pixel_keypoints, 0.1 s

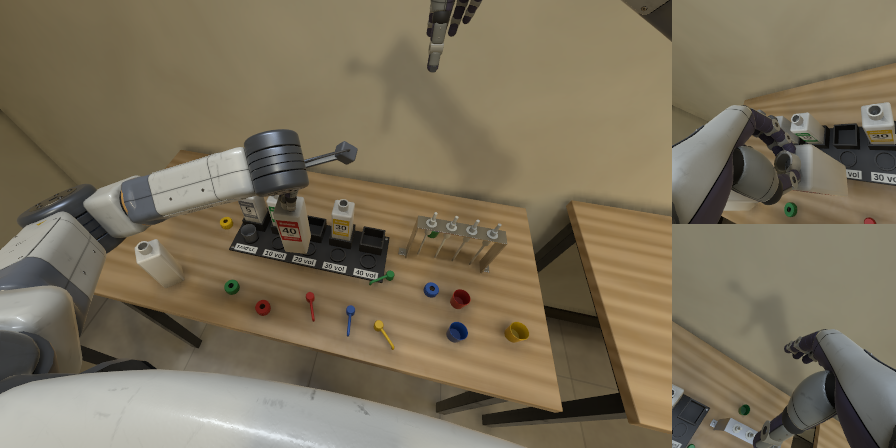R 149 -272 445, 0 59 81, 22 -79 57, 96, tips 15 -12 123, 21 106 124, 4 106 125, -13 107 122, -28 104 102. L -96 -49 589, -1 57 82, 33 78 -53, 19, tips 16 -29 124, 24 -61 125, 7 -64 125, -10 -43 56, -22 -41 51. Base. Head 12 54. Camera 773, 0 -59 -81

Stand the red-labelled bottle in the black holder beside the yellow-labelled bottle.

R626105500597258500599208500 L476382481481459490477446477t502474491i498512496m499514494r500500500l501500501 B500500500
